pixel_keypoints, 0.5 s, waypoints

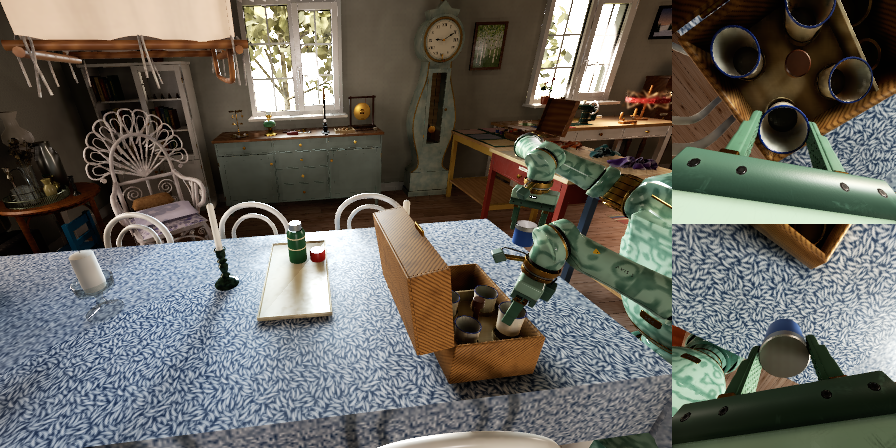R 569 11 948, 3 89 45, -77 -26 57, 56. L 416 207 750, -14 83 54, 62 -36 70, 57. Base. Camera 683, -3 -90 -44

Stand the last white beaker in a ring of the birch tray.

R698448500700508502676499497 L697577504676620500668644507 B500500500
